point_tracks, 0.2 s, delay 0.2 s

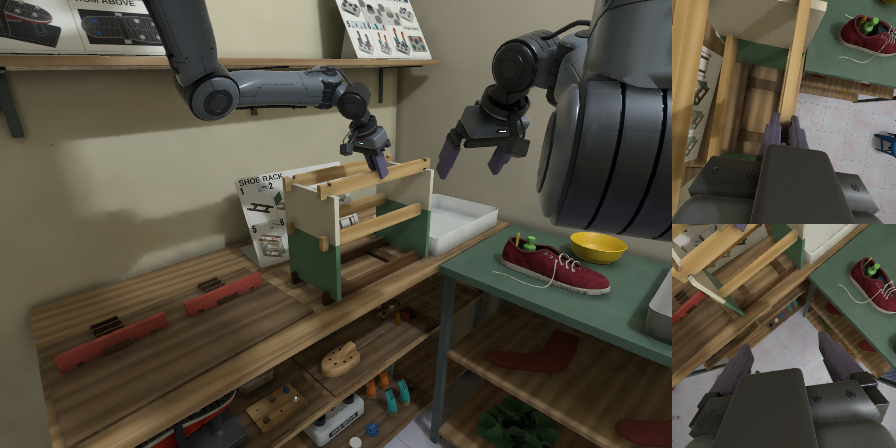R 244 -104 677, -8 57 82, 98 -10 17, 94. L 118 -140 990, 36 72 60, 65 27 -71, 14. Base. Camera 565, -3 -93 -37
0: (497.3, 113.2, 0.579)
1: (439.2, 168.6, 0.667)
2: (496.3, 164.1, 0.687)
10: (365.0, 132.1, 0.919)
11: (383.6, 171.8, 0.978)
12: (374.5, 169.7, 1.002)
base: (0.000, 0.000, 0.000)

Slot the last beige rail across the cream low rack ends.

0: (497.3, 113.2, 0.579)
1: (439.3, 168.6, 0.667)
2: (496.4, 164.1, 0.687)
10: (365.2, 136.8, 0.922)
11: (386.7, 176.8, 0.974)
12: (371.6, 173.2, 1.014)
